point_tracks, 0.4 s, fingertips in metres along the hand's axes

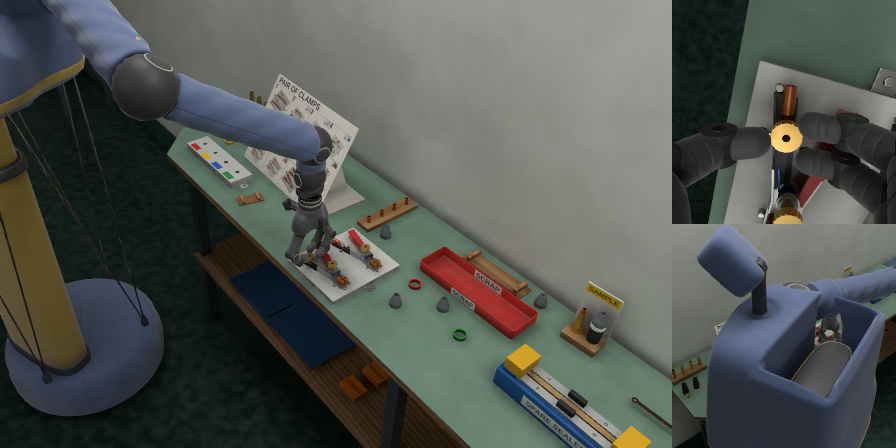R -71 89 1685, -3 78 63, 64 -46 61, 19, tips 0 -21 158, 15 20 160, -15 20 160. Base. Camera 1163, 2 -78 -63
0: (308.8, 221.3, 1.610)
1: (303.5, 259.9, 1.673)
2: (313.3, 252.7, 1.697)
3 thumb: (0.000, -0.021, 0.158)
4 index: (0.015, 0.020, 0.160)
5 middle: (-0.015, 0.020, 0.160)
base: (0.000, 0.000, 0.000)

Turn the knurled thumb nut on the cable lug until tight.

0: (308.9, 221.4, 1.610)
1: (309.5, 261.5, 1.669)
2: (307.9, 251.8, 1.700)
